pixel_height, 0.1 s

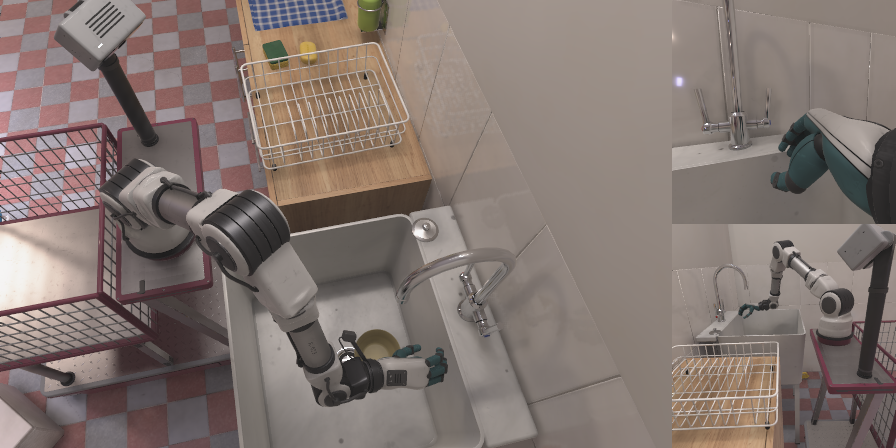R 209 1000 222, 56 66 50, 83 -44 -35, 33, tips 15 23 124, 21 71 125, 4 71 125, -13 72 122. Camera 1327, 1 88 47, 100 -1 0

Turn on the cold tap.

R446351371515496497501t500500500i500500500m500499500r500500500
